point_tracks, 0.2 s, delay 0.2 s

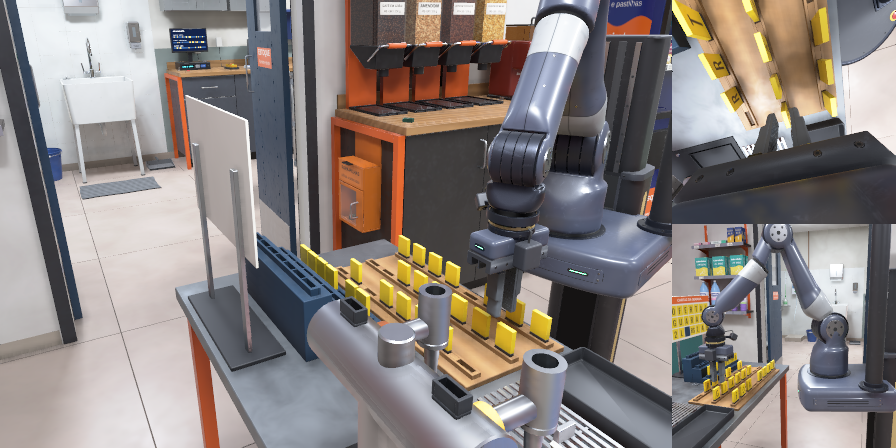R 247 121 782, 1 93 36, 88 -18 45, 20. Base. Camera 1281, -1 -94 -35
0: (509.5, 229.3, 0.739)
1: (490.7, 307.3, 0.773)
2: (510.3, 300.7, 0.791)
base: (0.000, 0.000, 0.000)

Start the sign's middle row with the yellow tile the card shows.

0: (518.9, 235.3, 0.732)
1: (500.0, 313.9, 0.765)
2: (519.5, 307.0, 0.783)
